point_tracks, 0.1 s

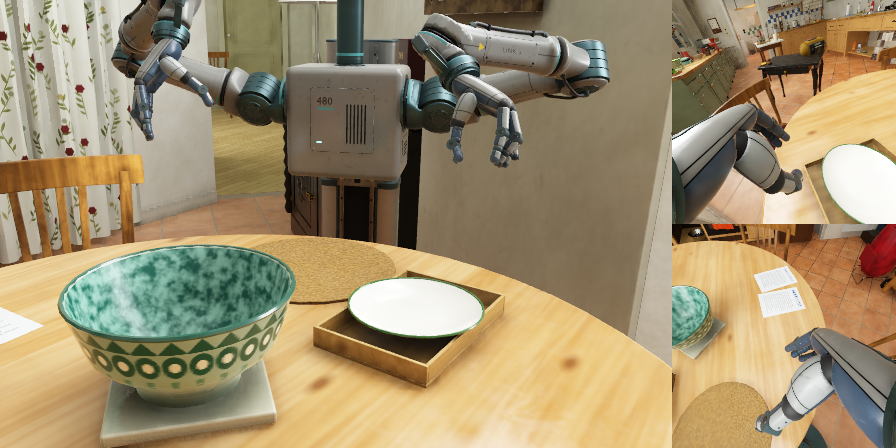R -270 -185 1016, 51 86 -3, -84 50 -20, 93, tips 15 -10 122, 21 103 119, 4 105 123, -13 105 119, -28 101 98. L 216 -104 897, -19 98 -10, -83 -11 55, 44, tips 15 -15 122, 21 -74 123, 4 -74 123, -12 -77 120, -28 -87 105. Camera 1146, 0 -95 -31
0: (140.5, 54.3, 1.019)
1: (205.7, 99.1, 1.027)
2: (146.0, 129.9, 1.004)
3: (0.015, -0.010, 0.122)
4: (0.021, 0.103, 0.119)
5: (0.004, 0.105, 0.123)
6: (-0.013, 0.105, 0.119)
7: (-0.028, 0.101, 0.098)
10: (492.1, 77.8, 0.910)
11: (458.5, 152.9, 0.915)
12: (499.7, 154.7, 0.880)
13: (0.015, -0.015, 0.122)
14: (0.021, -0.074, 0.123)
15: (0.004, -0.074, 0.123)
16: (-0.012, -0.077, 0.120)
17: (-0.028, -0.087, 0.105)

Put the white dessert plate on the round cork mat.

0: (140.6, 54.3, 1.019)
1: (205.8, 99.0, 1.027)
2: (146.1, 129.8, 1.004)
10: (481.8, 94.7, 0.910)
11: (456.6, 171.6, 0.912)
12: (487.0, 170.4, 0.876)
13: (0.015, -0.021, 0.122)
14: (0.021, -0.067, 0.123)
15: (0.004, -0.068, 0.123)
16: (-0.012, -0.066, 0.120)
17: (-0.028, -0.079, 0.107)
